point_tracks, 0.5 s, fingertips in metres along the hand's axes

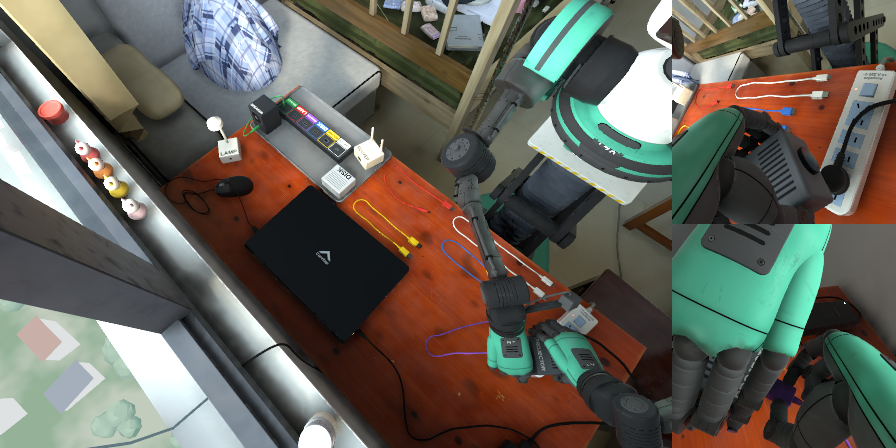R 378 277 717, 36 32 88, 2 94 -35, 6, tips 20 32 107, 18 62 109, 7 45 63, -11 43 56, -22 42 51. L 447 270 695, 2 42 91, -4 91 -42, 69, tips 17 -6 125, 23 -90 125, 5 -90 125, -12 -90 122, -27 -91 108. Base. Camera 878, -3 -41 -91
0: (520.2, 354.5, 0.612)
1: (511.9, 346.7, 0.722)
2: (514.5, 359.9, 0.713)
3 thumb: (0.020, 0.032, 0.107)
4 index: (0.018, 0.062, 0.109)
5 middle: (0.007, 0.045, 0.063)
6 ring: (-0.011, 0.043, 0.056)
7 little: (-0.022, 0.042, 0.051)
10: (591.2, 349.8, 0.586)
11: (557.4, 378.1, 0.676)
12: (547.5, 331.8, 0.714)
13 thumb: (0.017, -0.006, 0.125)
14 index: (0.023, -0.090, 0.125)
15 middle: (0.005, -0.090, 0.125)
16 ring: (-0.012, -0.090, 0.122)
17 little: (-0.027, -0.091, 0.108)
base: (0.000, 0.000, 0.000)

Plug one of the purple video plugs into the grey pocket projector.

0: (525.4, 356.0, 0.612)
1: (516.6, 347.9, 0.721)
2: (518.3, 358.0, 0.715)
3 thumb: (0.023, 0.063, 0.085)
4 index: (0.026, 0.032, 0.085)
6 ring: (-0.011, 0.043, 0.055)
7 little: (-0.022, 0.041, 0.051)
10: (590.9, 348.8, 0.585)
11: (555.6, 373.3, 0.678)
12: (547.5, 334.6, 0.709)
13 thumb: (0.013, -0.066, 0.104)
14 index: (0.020, -0.054, 0.120)
15 middle: (0.004, -0.071, 0.122)
16 ring: (-0.012, -0.081, 0.121)
17 little: (-0.026, -0.091, 0.109)
